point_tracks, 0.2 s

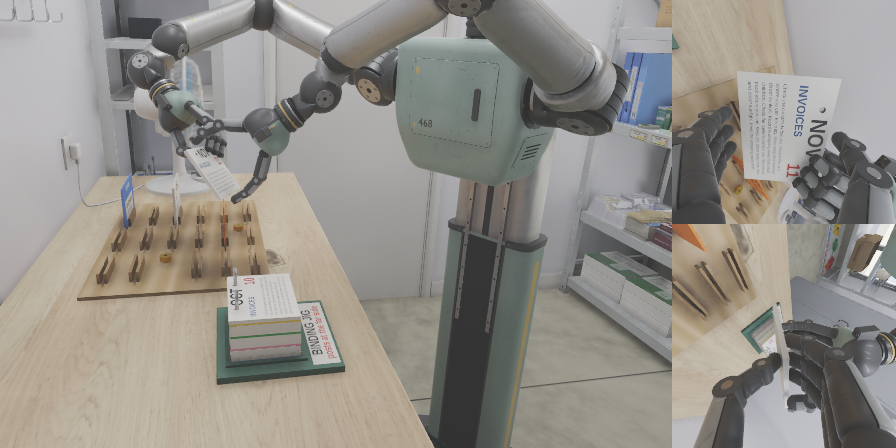R -251 -144 1045, 61 75 -25, 75 -65 -13, 1, tips 0 -11 144, 23 8 146, 0 8 147, -23 8 147. L -217 -107 994, -81 56 15, -58 -80 -13, 114, tips 0 66 145, 23 -65 147, 0 -66 147, -23 -65 146. Base. Camera 485, 3 -94 -34
0: (175.1, 107.7, 1.075)
1: (204.0, 153.7, 1.047)
2: (211.8, 146.5, 1.044)
3: (0.000, -0.011, 0.144)
4: (0.023, 0.008, 0.146)
5: (0.000, 0.008, 0.147)
6: (-0.023, 0.008, 0.147)
10: (270.1, 127.9, 0.975)
11: (197.3, 136.4, 0.985)
12: (240.9, 194.6, 1.002)
13: (0.000, 0.066, 0.145)
14: (0.023, -0.065, 0.147)
15: (0.000, -0.066, 0.147)
16: (-0.023, -0.065, 0.146)
base: (0.000, 0.000, 0.000)

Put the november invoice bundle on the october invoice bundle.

0: (174.9, 107.8, 1.075)
1: (204.0, 153.5, 1.047)
2: (211.3, 146.7, 1.044)
3: (0.000, -0.001, 0.140)
4: (0.023, 0.003, 0.144)
5: (0.000, 0.002, 0.144)
6: (-0.023, 0.003, 0.144)
10: (265.6, 131.2, 0.976)
11: (194.2, 141.1, 0.987)
12: (235.5, 196.3, 1.003)
13: (0.000, 0.064, 0.145)
14: (0.023, -0.060, 0.147)
15: (0.000, -0.061, 0.146)
16: (-0.023, -0.060, 0.146)
